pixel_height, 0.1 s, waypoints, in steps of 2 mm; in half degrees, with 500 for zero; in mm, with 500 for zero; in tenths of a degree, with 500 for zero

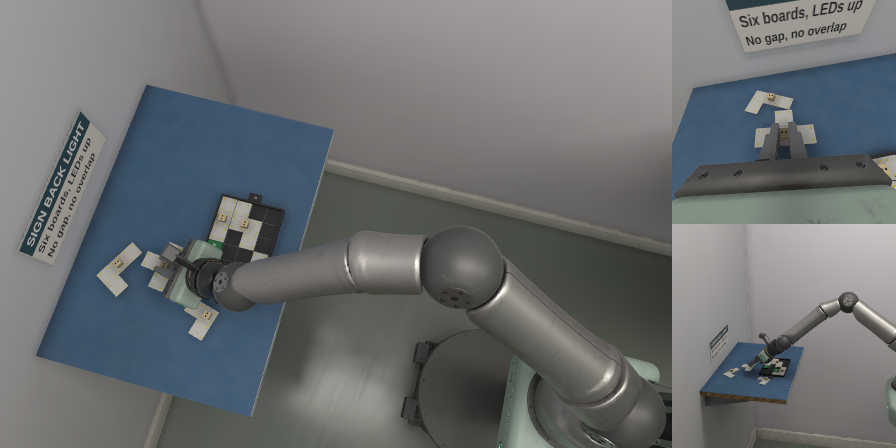R -318 974 203, -73 62 28, 36 0 93, 12. Base. Camera 1983, 0 96 28, 100 0 0

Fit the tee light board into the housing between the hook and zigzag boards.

R162271509500507500488 B500500500
